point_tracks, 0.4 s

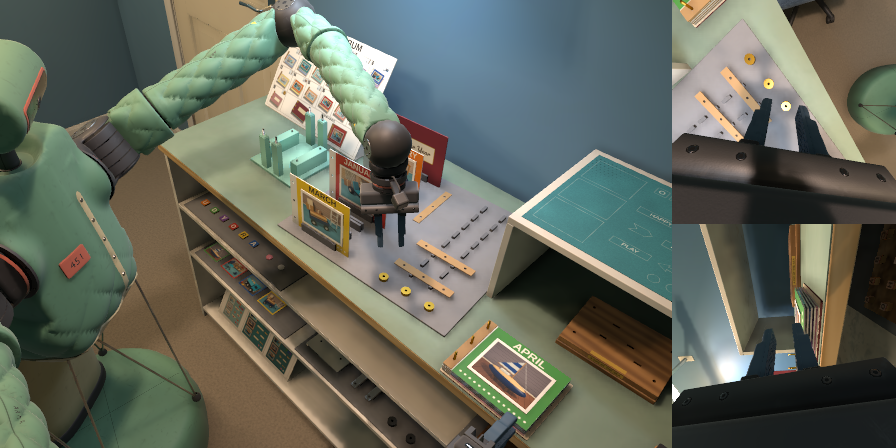R 292 344 949, 74 -45 51, 10 81 57, 22. L 111 32 1131, 8 86 50, -99 3 9, 31. Base. Camera 1758, 1 -74 -67
0: (462.8, 472.4, 0.888)
1: (507.7, 417.5, 0.937)
2: (505.7, 432.4, 0.961)
10: (388.0, 185.9, 1.071)
11: (377.2, 239.2, 1.134)
12: (402.3, 238.4, 1.129)
base: (0.000, 0.000, 0.000)

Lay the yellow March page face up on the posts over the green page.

0: (462.8, 472.2, 0.888)
1: (507.6, 417.3, 0.937)
2: (505.7, 432.2, 0.961)
10: (350.4, 153.5, 1.106)
11: (346.4, 210.3, 1.156)
12: (369.7, 204.7, 1.164)
